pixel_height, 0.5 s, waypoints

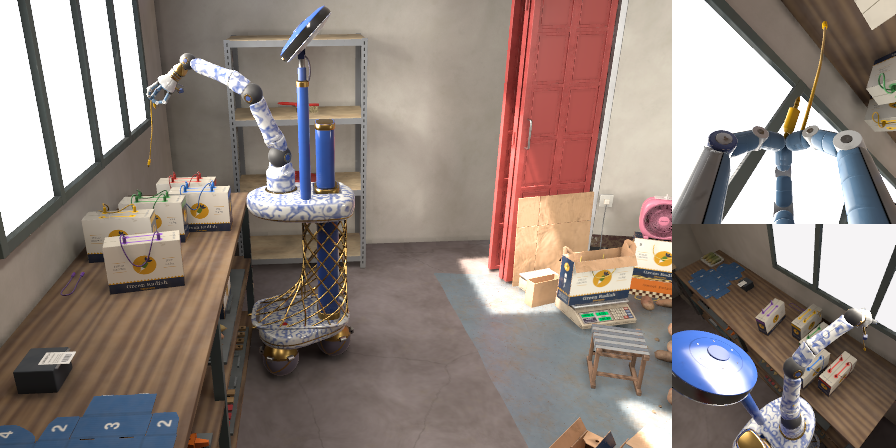R -860 464 2798, -73 68 -6, 23 16 -96, 0, tips 0 -8 133, 8 6 134, -6 2 133. Base. Camera 1039, 0 36 93, 100 1 0

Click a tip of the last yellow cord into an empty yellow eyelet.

R150099575500500500500t500504497i495496496m504499497 B500510500
